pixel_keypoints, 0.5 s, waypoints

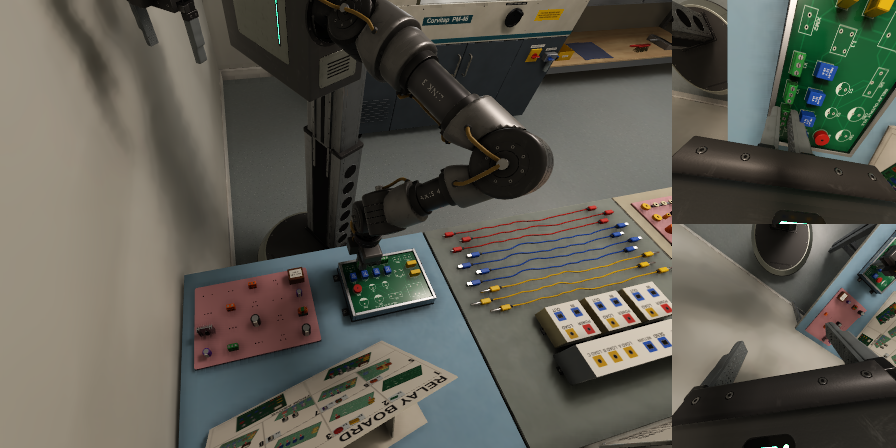R -299 -330 603, -5 60 80, 88 40 -25, 110. L 69 104 878, -5 60 80, 24 79 -57, 12. Camera 813, 5 -60 -80

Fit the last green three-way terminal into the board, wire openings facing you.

R313127499314220500366248499 L530517493527565489522543499
